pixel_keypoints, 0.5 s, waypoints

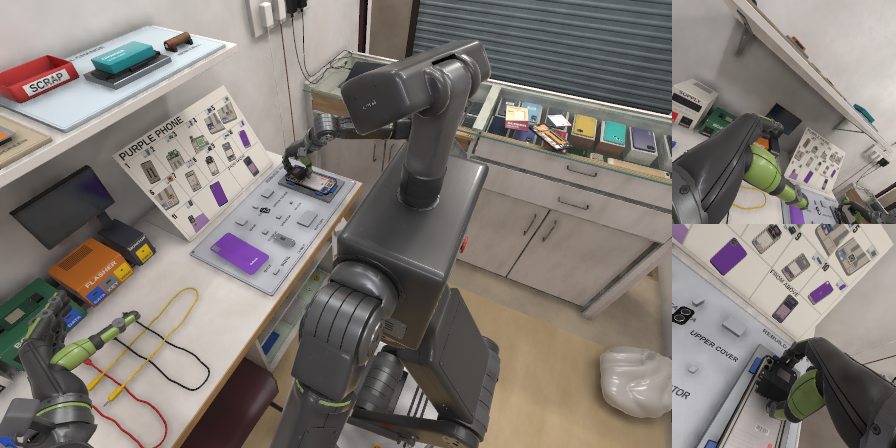R -125 -178 1146, 2 64 77, -88 -36 32, 60, tips 15 9 124, 24 84 125, 6 84 125, -10 41 62, -22 39 57. L -365 128 513, 19 -61 77, 97 22 -7, 96, tips 15 12 123, 21 -106 124, 4 -106 125, -13 -107 122, -28 -104 102. Base. Camera 773, -1 -66 -75

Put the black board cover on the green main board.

R458378501473427500452415503t500499500i500501500m500501500r500500500l500500500 L188740498 B500500500
